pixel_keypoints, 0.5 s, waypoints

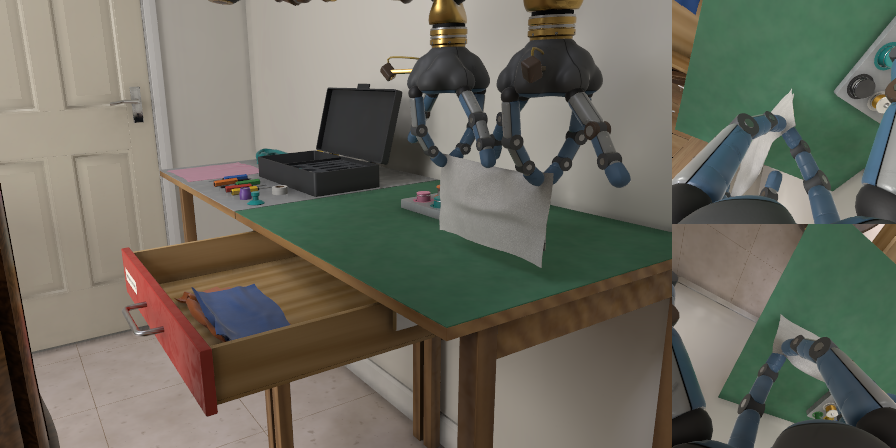R 290 -71 823, 3 97 26, -26 -24 93, 195, tips 0 -148 155, 9 0 177, 0 136 163, -10 0 178. L 189 -114 1003, 3 97 25, -26 -23 94, 195, tips 0 148 155, 9 0 178, 0 -138 162, -10 0 177. Base. Camera 1134, -3 -97 -26

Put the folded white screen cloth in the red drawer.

R710292500t500500500i494500497m500500500r506500496 L610292500t500500500i494500497m500499499r507500496 B500499500
